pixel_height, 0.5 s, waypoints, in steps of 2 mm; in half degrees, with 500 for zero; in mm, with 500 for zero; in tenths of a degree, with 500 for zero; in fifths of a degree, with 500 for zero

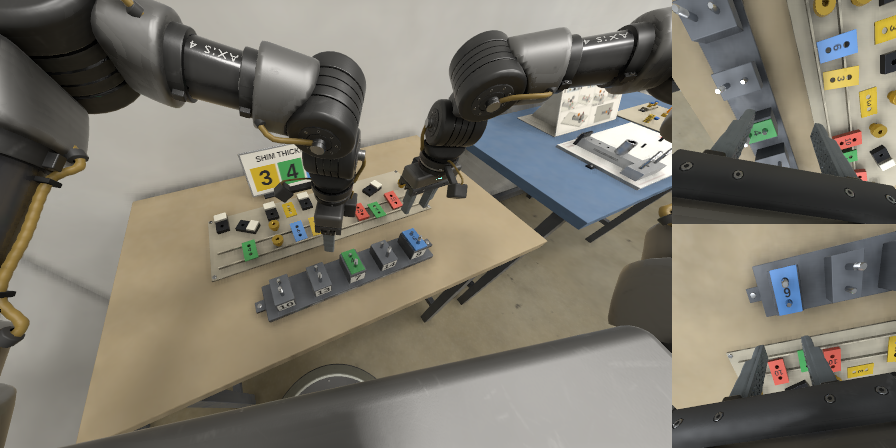R 192 390 381, -3 100 6, -92 0 -40, 42. L -9 390 300, -2 100 6, 12 -6 99, 68. Base. Head -10 50. Camera 1363, 0 77 64, 100 0 0

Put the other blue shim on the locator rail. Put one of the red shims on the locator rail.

R400191466514498505500 L302222467506594515500 B500500500 E499500
